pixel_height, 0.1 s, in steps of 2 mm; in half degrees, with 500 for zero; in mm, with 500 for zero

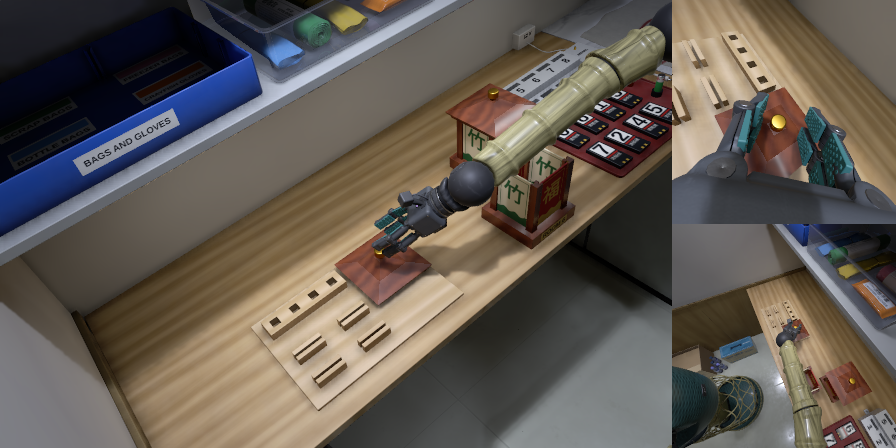R -37 883 810, -76 64 11, 14 0 99, 50. Camera 1901, -12 71 70, 99 17 0

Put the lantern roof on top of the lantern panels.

R379242498
